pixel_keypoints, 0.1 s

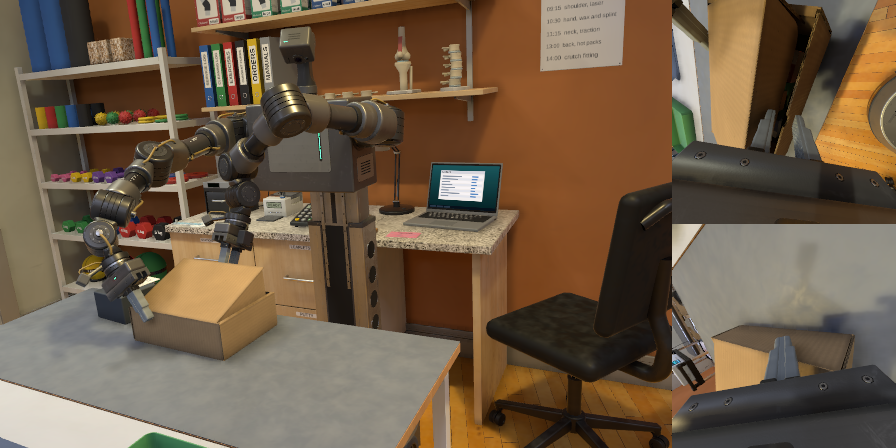R -430 208 1244, 54 83 -11, -70 52 49, 0. L -279 126 1387, -17 96 -22, 44 27 86, 26. Base. Camera 546, -7 -97 -24

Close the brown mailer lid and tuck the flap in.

R286570501315634501311639501 L401517506398587508385581504 B500500500
